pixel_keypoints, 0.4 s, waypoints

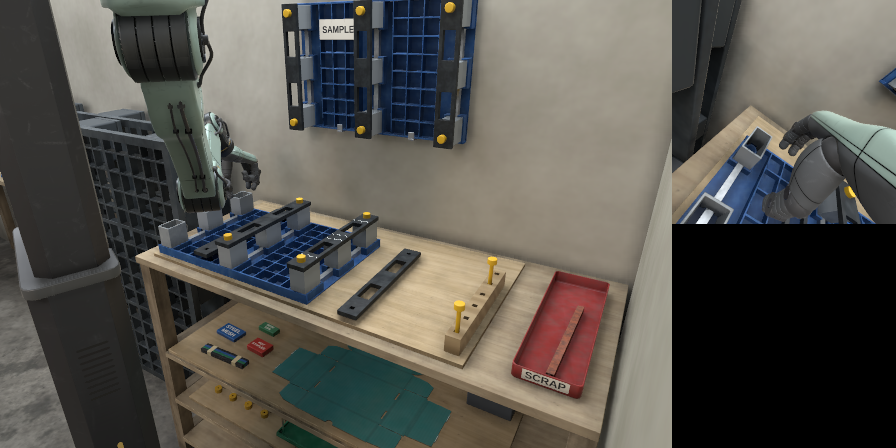R -310 -114 1550, 2 91 42, 56 -36 75, 75, tips 20 9 149, 31 103 150, 8 103 150, -13 49 79. Base. Camera 1447, -3 -92 -40

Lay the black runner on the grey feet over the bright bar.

R403422428397485430417472429t500500500i500500500m500501500r500500500 B500500500
